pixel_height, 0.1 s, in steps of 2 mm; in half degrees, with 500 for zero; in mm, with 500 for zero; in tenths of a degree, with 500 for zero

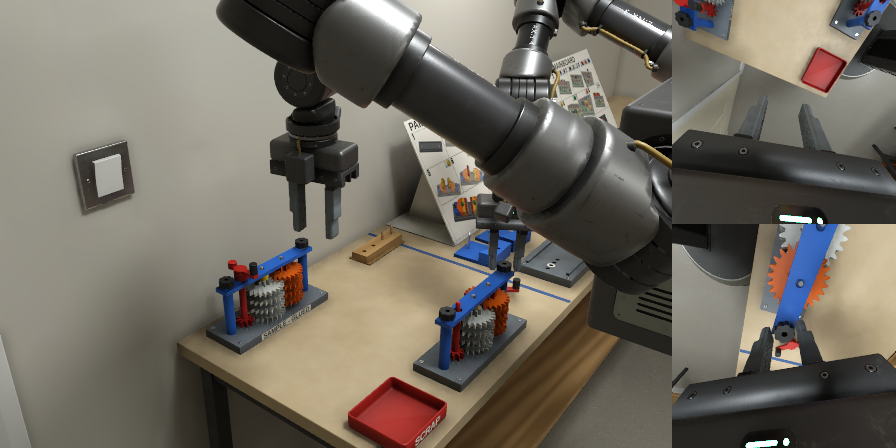R 287 559 1024, 0 100 0, -99 0 16, 30. L -34 389 827, 0 100 0, 87 0 -50, 41. Base. Camera 1487, -1 42 91, 100 2 0

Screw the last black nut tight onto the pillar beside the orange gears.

R504262464500440500500 L315224549500500500501
